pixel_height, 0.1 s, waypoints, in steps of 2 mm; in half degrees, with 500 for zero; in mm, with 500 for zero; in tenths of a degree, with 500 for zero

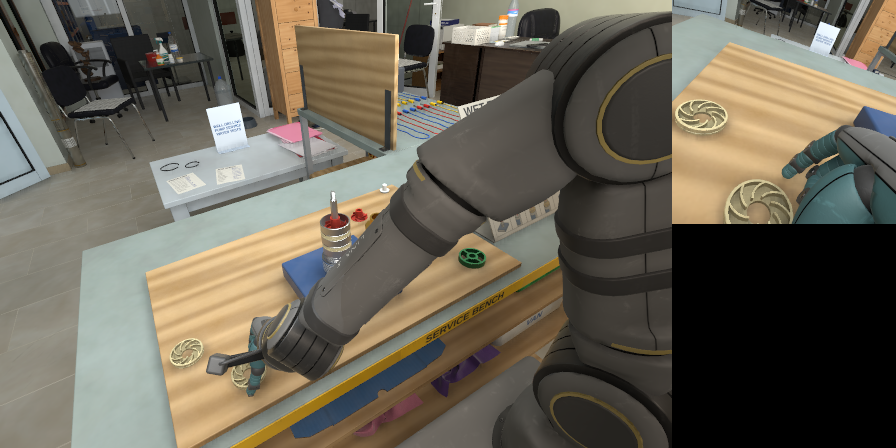R -158 459 323, -41 91 -8, -17 0 99, 43, tips 12 1 104, 13 77 105, 5 36 62. Base. Camera 1273, -4 56 83, 100 7 0

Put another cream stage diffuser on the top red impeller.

R249367402500500500500t500500500i500500500m500500500 B500500500
